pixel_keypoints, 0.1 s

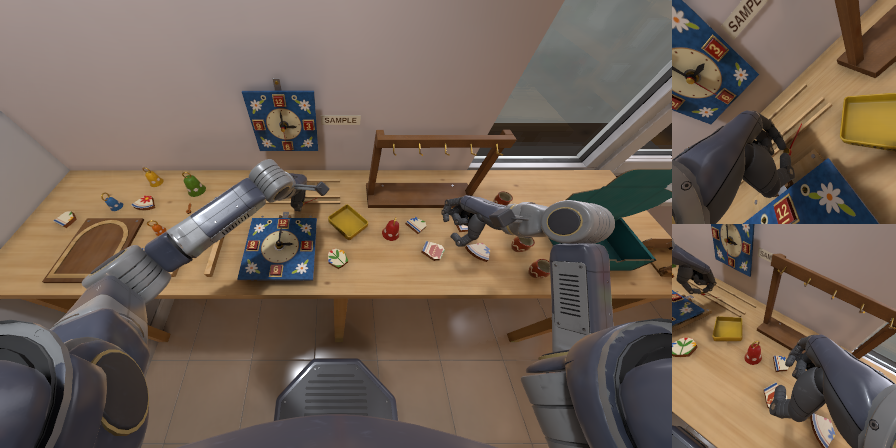R 269 14 597, -34 54 77, -17 -84 52, 19, tips 17 23 107, 17 71 108, 6 44 74, -10 40 66, -22 39 59. L -105 -61 744, -1 57 82, -13 81 -57, 0, tips 18 -35 106, 19 -56 108, 7 -44 67, -10 -41 59, -21 -40 53. Base. Head 0 55. Camera 1488, 0 -57 -82

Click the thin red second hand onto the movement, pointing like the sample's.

R650461500614520497606495503t500500500i500500500m500500500r500500500l501500499 L456427487461478485464466491t501497499i500502499m500500500r501500500l501500500 B500500500
